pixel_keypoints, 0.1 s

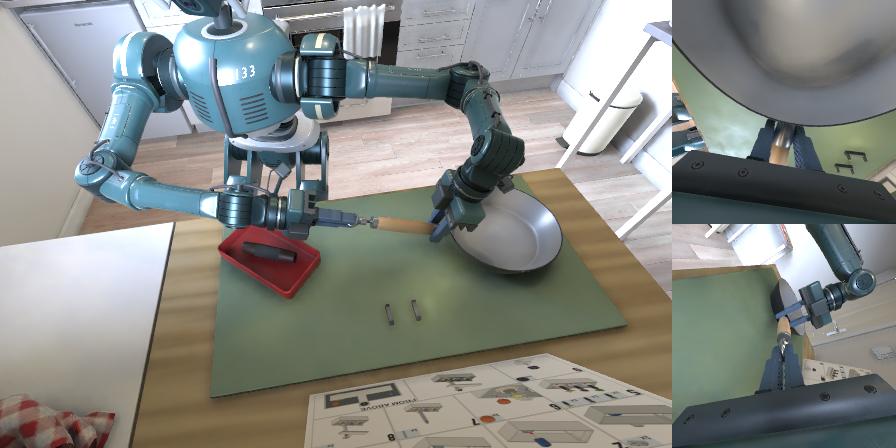R 24 -7 623, 97 10 20, 23 -43 -87, 5. L 204 13 665, -24 60 76, 4 79 -61, 26. Base. Camera 1415, -4 -61 -79

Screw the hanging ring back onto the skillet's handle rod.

R451483501512496497515490505 L628449500597513512595502488
